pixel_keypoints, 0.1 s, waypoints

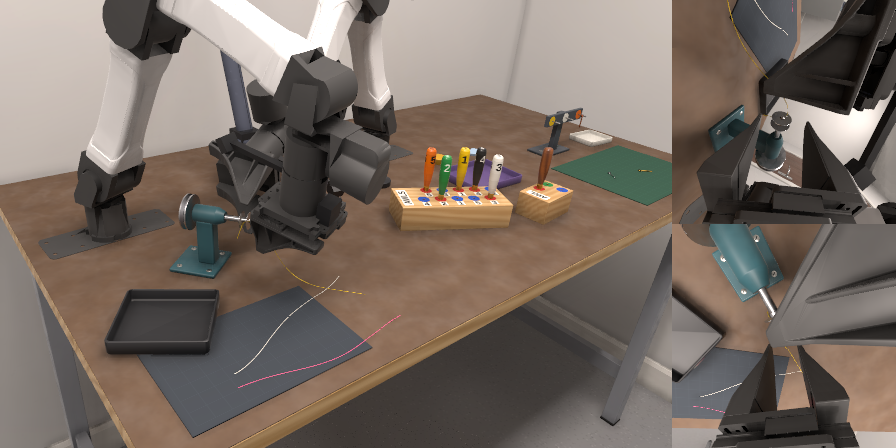R -95 21 789, -15 74 65, 48 -52 70, 32. L -123 -15 801, -39 67 -63, 2 -68 -74, 56. Camera 463, 6 -88 -47

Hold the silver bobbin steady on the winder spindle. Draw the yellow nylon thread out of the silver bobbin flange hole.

R438428510421546506443514510 L447412495407462495412516496
